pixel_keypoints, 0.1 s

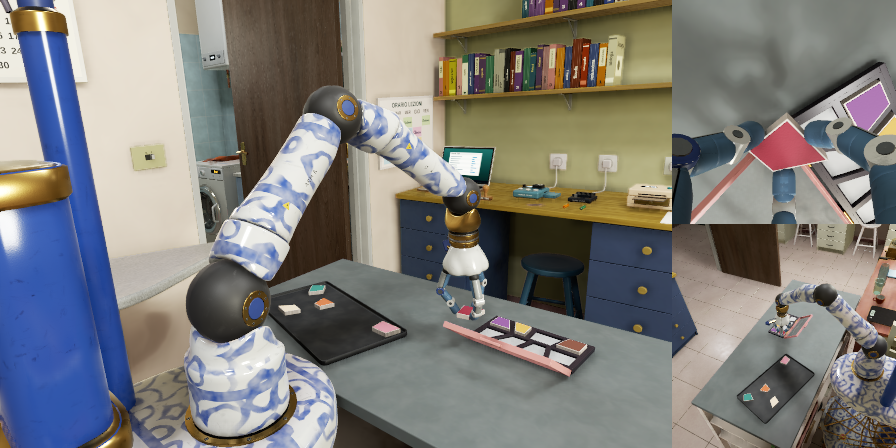R 284 181 985, 14 95 29, 93 -2 -37, 34, tips 0 -25 146, 22 13 146, -22 13 146. Base. Camera 506, -6 -97 -25

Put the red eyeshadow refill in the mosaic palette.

R643556497637631498656634500t500503499i496497499m504497499 B500500500
